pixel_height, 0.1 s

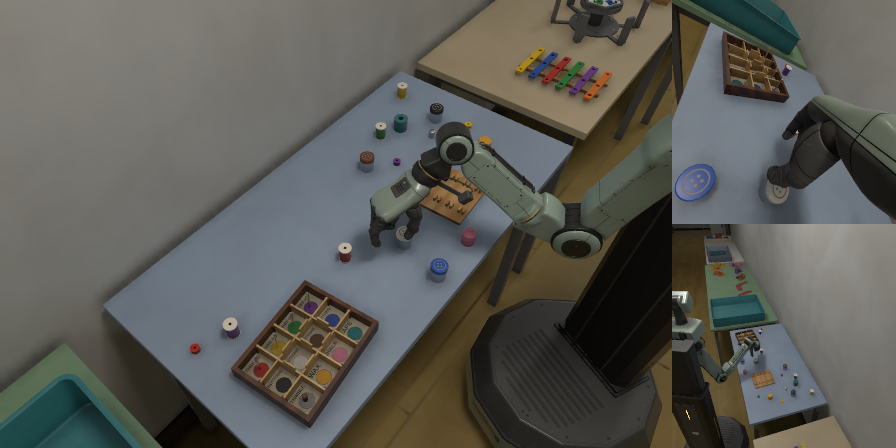R 95 945 739, -2 100 -1, -96 -2 -29, 35, tips 20 19 149, 20 93 150, 7 52 89, -13 48 79. Base. Camera 1025, -3 77 64, 100 4 0

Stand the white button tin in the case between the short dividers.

R401228075501512498502t500498500i500501500m500500500r500500500 B500500500
